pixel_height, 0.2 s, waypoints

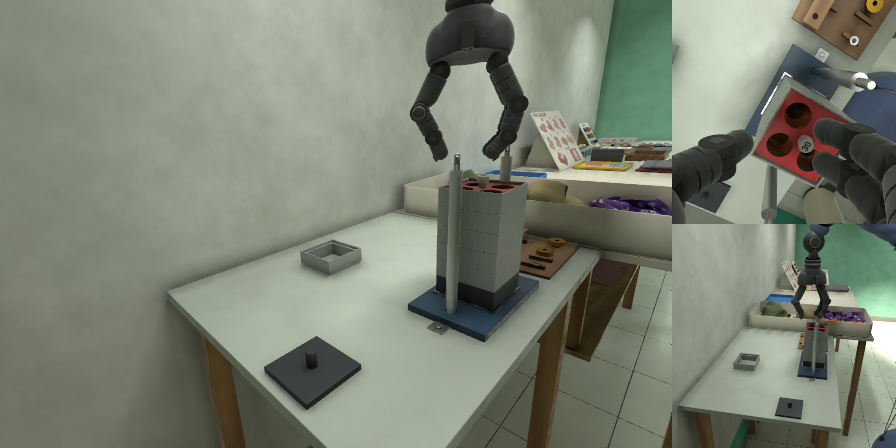R 189 46 510, 2 100 -2, 94 -3 -35, 49, tips 0 -37 177, 15 33 178, -15 36 179. Camera 286, -2 29 96, 100 6 0

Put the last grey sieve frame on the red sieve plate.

R433146238500500500548t500473500i500528500m500526500
